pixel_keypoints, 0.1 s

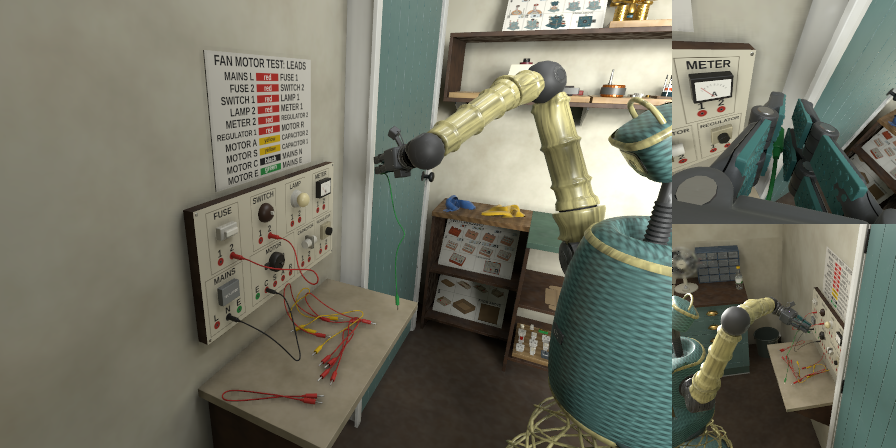R 134 -174 1165, -35 0 94, 93 -11 35, 11. Base. Camera 1500, 2 -94 -34

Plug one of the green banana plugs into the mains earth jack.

R567406463544415470551415466 B500500500
